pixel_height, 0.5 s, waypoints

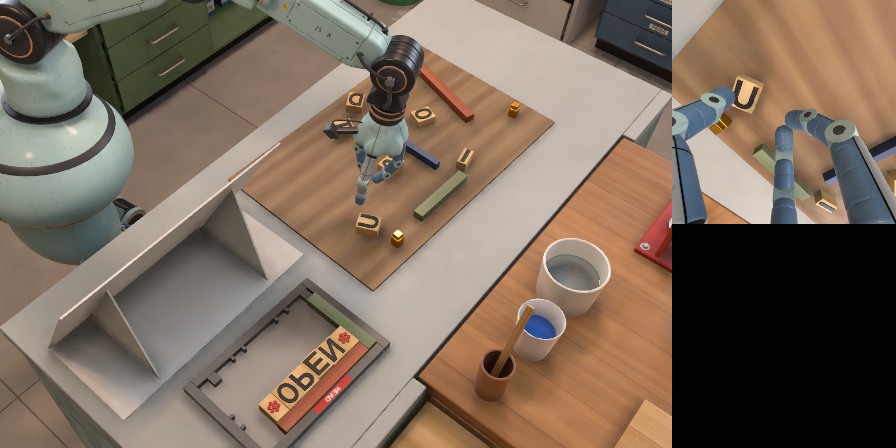R 73 1026 910, -12 99 -4, 36 8 93, 36, tips 0 -58 147, 9 5 147, -8 5 146. Base. Camera 1116, 1 79 62, 100 -1 0

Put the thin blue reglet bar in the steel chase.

R399127088502537488499t500500500i500499499m500500501 B500500500
